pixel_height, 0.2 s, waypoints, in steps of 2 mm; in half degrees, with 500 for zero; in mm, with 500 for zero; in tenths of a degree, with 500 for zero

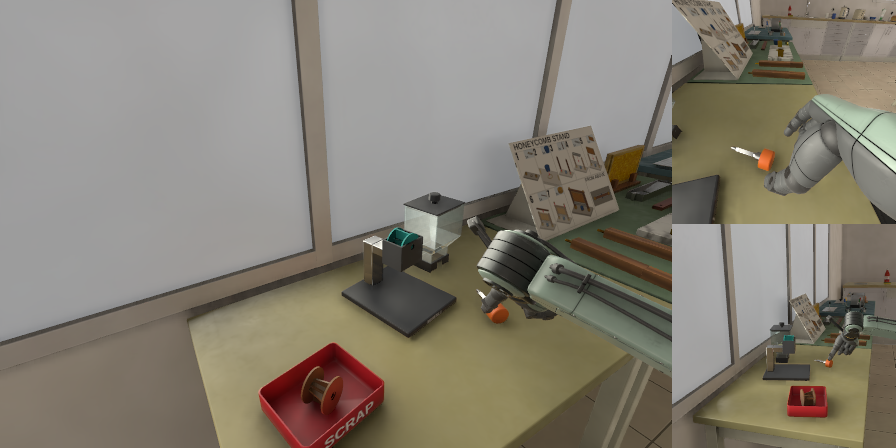R 315 432 554, -9 85 52, 99 1 17, 49, tips 19 9 149, 19 102 150, 8 52 89, -14 49 80. Base. Camera 1260, -2 41 91, 100 5 0

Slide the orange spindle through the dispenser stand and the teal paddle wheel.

R507305408500500499495t500505500i500496500r500500500 B500500500
